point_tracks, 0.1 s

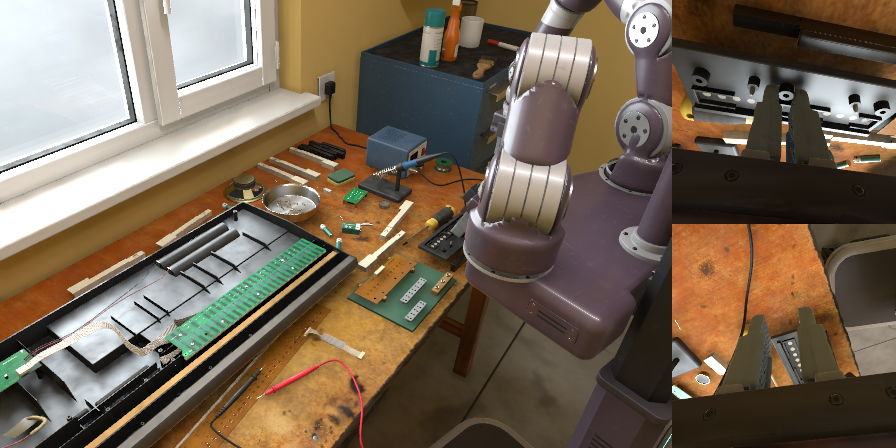R 414 -150 1337, -4 82 57, 63 46 -62, 26. L 297 12 1296, -36 58 73, -65 41 -64, 11. Base. Camera 1553, 4 -82 -57
0: (515.3, 116.0, 1.269)
1: (496.5, 158.1, 1.351)
2: (512.1, 165.4, 1.323)
10: (488.5, 196.8, 1.208)
11: (456.6, 230.7, 1.286)
12: (463.2, 225.2, 1.306)
base: (0.000, 0.000, 0.000)

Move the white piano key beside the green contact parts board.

0: (515.4, 115.9, 1.269)
1: (496.6, 158.1, 1.351)
2: (512.1, 165.4, 1.322)
10: (488.6, 197.6, 1.210)
11: (457.9, 230.3, 1.291)
12: (462.2, 226.7, 1.304)
